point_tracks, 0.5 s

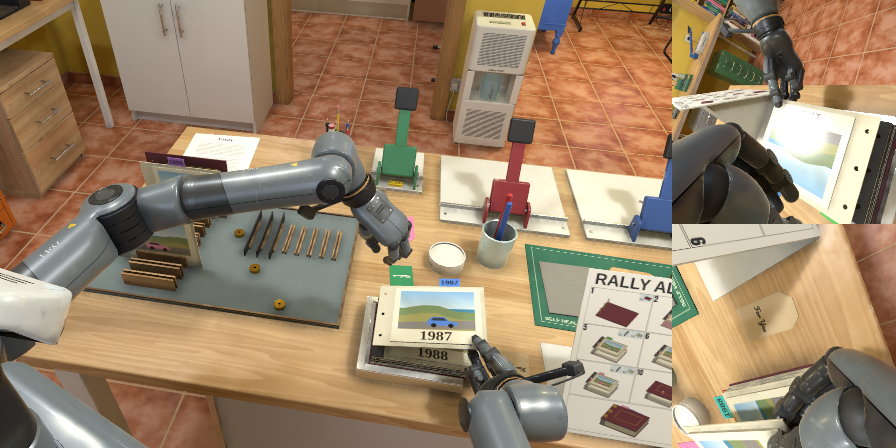R 252 215 904, -26 -58 77, 19 75 63, 0, tips 16 39 123, 24 55 124, 6 54 124, -14 43 56. L 87 51 953, 9 49 87, -81 -48 35, 13, tips 16 -32 124, 25 -61 125, 6 -61 125, -13 -40 67. Base. Camera 870, 3 -76 -65
0: (513.3, 402.7, 0.811)
1: (477.5, 341.3, 0.898)
2: (477.7, 348.1, 0.910)
3: (0.016, 0.039, 0.123)
4: (0.024, 0.055, 0.124)
5: (0.006, 0.054, 0.124)
6: (-0.014, 0.043, 0.056)
10: (381.5, 218.4, 0.849)
11: (374.6, 246.1, 0.959)
12: (389.4, 254.9, 0.948)
13: (0.016, -0.032, 0.124)
14: (0.025, -0.061, 0.125)
15: (0.006, -0.061, 0.125)
16: (-0.013, -0.040, 0.067)
base: (0.000, 0.000, 0.000)

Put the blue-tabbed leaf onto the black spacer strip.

0: (510.6, 407.9, 0.821)
1: (475.6, 346.7, 0.908)
2: (475.7, 353.3, 0.920)
3: (0.021, 0.070, 0.107)
4: (0.023, 0.038, 0.116)
5: (0.006, 0.039, 0.115)
6: (-0.013, 0.042, 0.056)
10: (381.5, 218.4, 0.850)
11: (374.6, 246.1, 0.959)
12: (389.4, 254.9, 0.948)
13: (0.017, -0.032, 0.124)
14: (0.024, -0.061, 0.125)
